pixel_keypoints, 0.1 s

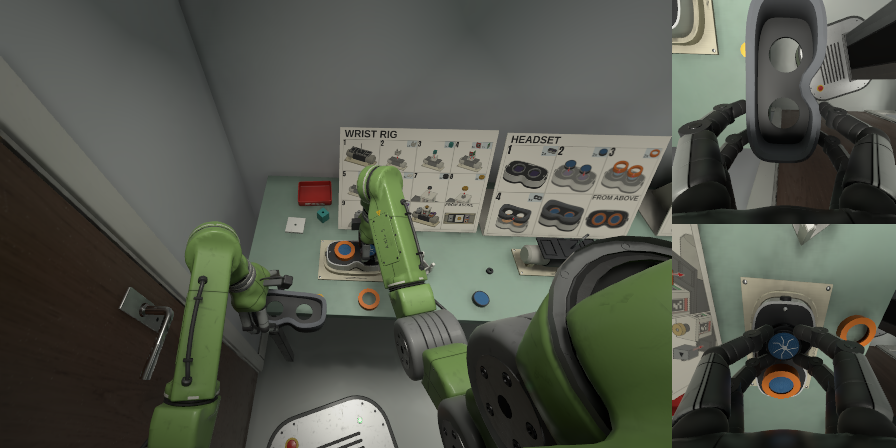R 90 68 831, 0 58 81, 5 81 -58, 21, tips 19 -18 145, 18 18 145, -18 18 145, -18 -18 145. L -147 186 684, 17 58 80, -4 81 -58, 75, tips 19 44 146, 18 -46 146, -18 -42 146, -18 41 146. Base. Head -17 54. Camera 783, 0 -58 -81

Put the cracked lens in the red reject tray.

R536496496531530492533541503t499509497i500489496m500487495r500514495 L412589500430650506435598494t499468492i502551484m502549482r502450483 B500500500
